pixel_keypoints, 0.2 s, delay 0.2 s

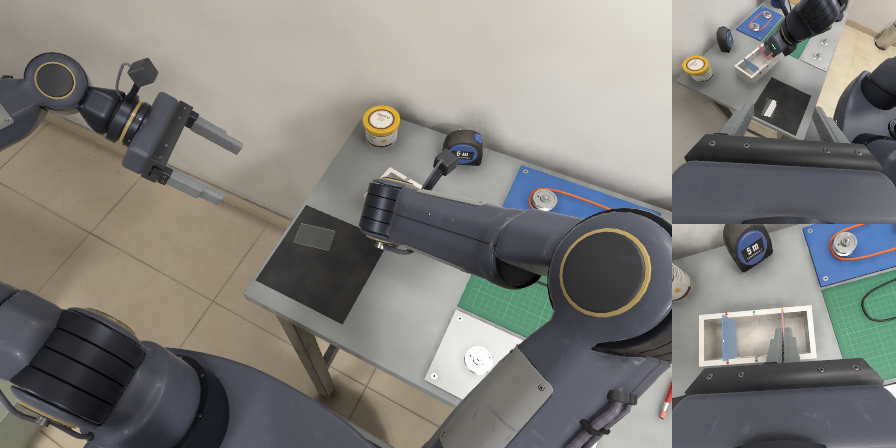R 165 -10 812, 44 3 90, 77 51 -39, 1. L -158 -76 691, 82 43 38, -15 80 -57, 85. Camera 751, -9 -51 -86

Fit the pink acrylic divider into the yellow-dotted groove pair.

R577485500589481503607498496 L306354500
